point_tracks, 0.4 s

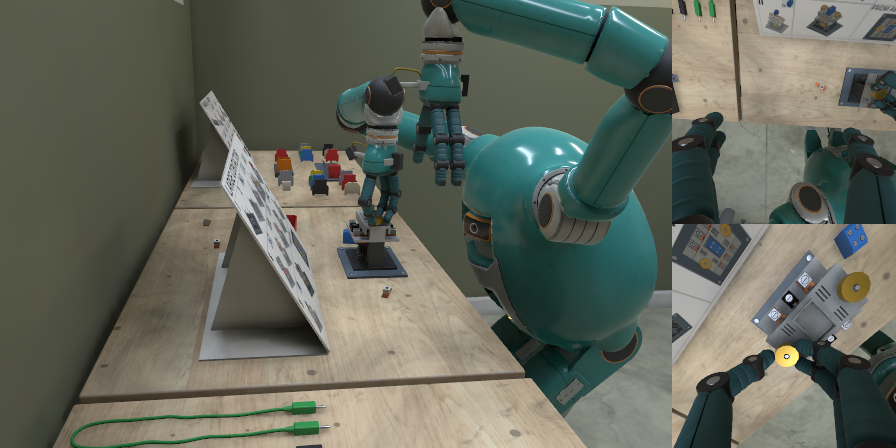R 82 -16 1063, -3 94 33, 60 -24 76, 21, tips 0 -19 145, 12 20 147, -12 19 147. L 146 -91 811, -3 95 32, -14 -32 94, 126, tips 0 75 145, 12 -74 147, -12 -74 147. Base. Camera 443, 3 -95 -32
0: (380.0, 155.7, 1.024)
1: (370.8, 217.5, 1.048)
2: (381.9, 212.7, 1.079)
3: (0.000, -0.019, 0.145)
4: (0.012, 0.020, 0.147)
5: (-0.012, 0.019, 0.147)
10: (438.6, 81.6, 0.773)
11: (417.5, 153.7, 0.880)
12: (447.9, 174.3, 0.743)
13: (0.000, 0.075, 0.145)
14: (0.012, -0.074, 0.147)
15: (-0.012, -0.074, 0.147)
base: (0.000, 0.000, 0.000)

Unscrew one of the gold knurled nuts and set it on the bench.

0: (379.4, 155.4, 1.026)
1: (365.0, 214.9, 1.062)
2: (386.5, 214.8, 1.067)
3: (0.000, -0.020, 0.145)
4: (0.012, 0.021, 0.147)
5: (-0.012, 0.020, 0.147)
10: (438.8, 81.6, 0.773)
11: (417.6, 153.7, 0.880)
12: (448.1, 174.4, 0.743)
